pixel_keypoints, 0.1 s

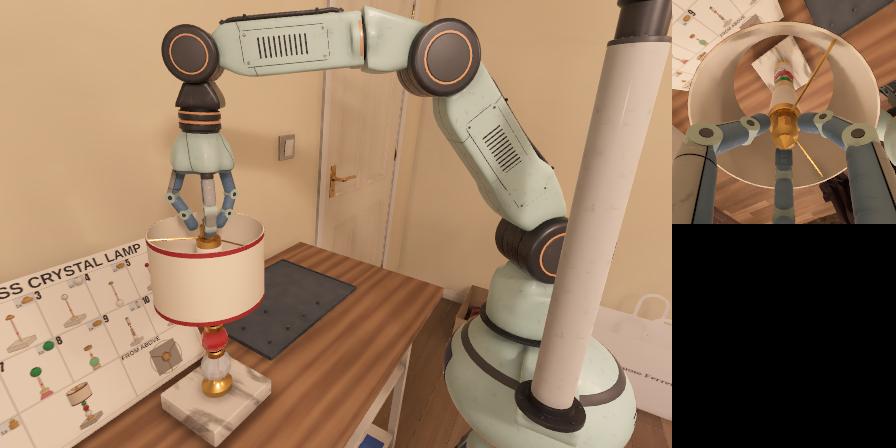R -212 -1 601, -6 93 35, 100 8 -5, 31, tips 0 -23 146, 21 12 147, -21 12 147. Base. Camera 612, 7 -93 -35

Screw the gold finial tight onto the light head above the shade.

R366389500359496500383500500t500504500i496498500m505497500 B500500500
